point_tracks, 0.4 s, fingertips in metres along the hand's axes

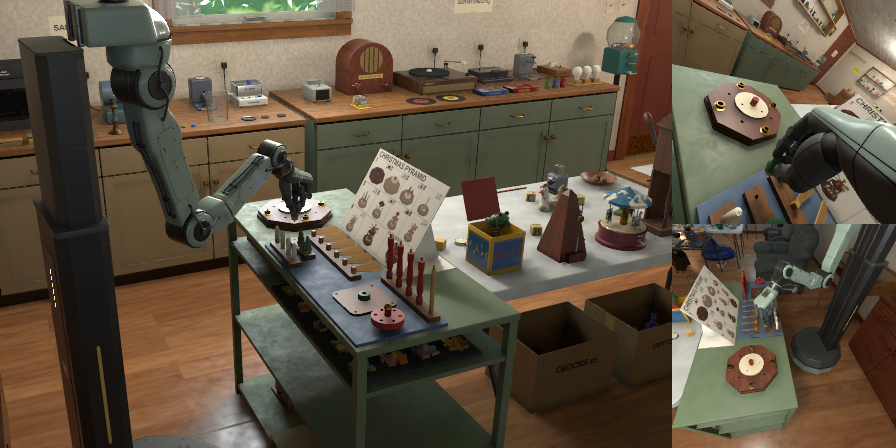R -129 -53 2347, 4 89 46, 50 -42 76, 1, tips 19 45 148, 32 70 151, 8 60 147, -14 52 67. Base. Camera 1772, 1 -92 -38
0: (291.3, 171.2, 2.291)
1: (292.1, 207.6, 2.339)
2: (295.7, 204.9, 2.355)
3 thumb: (0.019, 0.045, 0.148)
4 index: (0.032, 0.070, 0.151)
5 middle: (0.008, 0.060, 0.147)
6 ring: (-0.014, 0.052, 0.067)
base: (0.000, 0.000, 0.000)

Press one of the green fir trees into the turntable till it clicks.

0: (292.9, 154.7, 2.373)
1: (293.6, 190.4, 2.419)
2: (297.5, 188.2, 2.433)
3 thumb: (0.023, 0.066, 0.139)
4 index: (0.028, 0.050, 0.143)
5 middle: (0.008, 0.057, 0.146)
